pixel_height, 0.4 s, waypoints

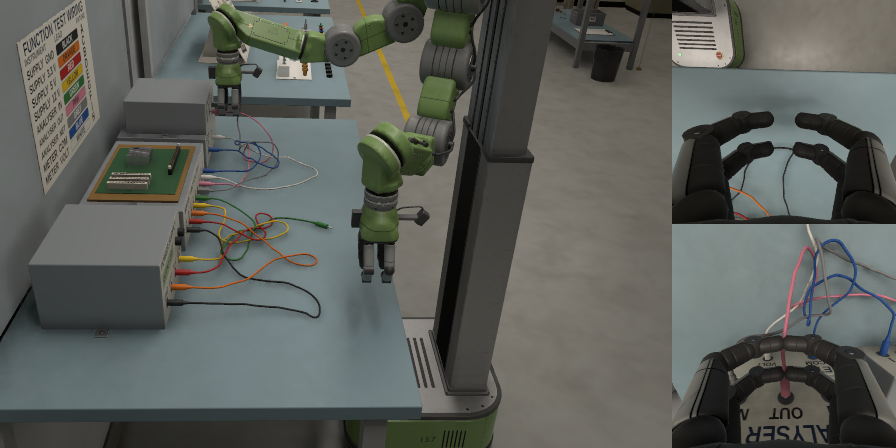R -260 663 1773, 2 100 0, 4 0 -100, 0, tips 19 -6 130, 18 6 131, -18 8 130, -18 -8 130. L 104 695 1053, 0 100 1, 6 1 -100, 20, tips 18 18 131, 18 -18 130, -18 -19 130, -18 18 131. Base. Camera 781, 2 49 87, 100 -5 0

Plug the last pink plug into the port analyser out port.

R225112122500500497500t500521482i500468470m500471474r500530474 L373273086499500500500t500500500i500500500m500500500r500500500 B500501500
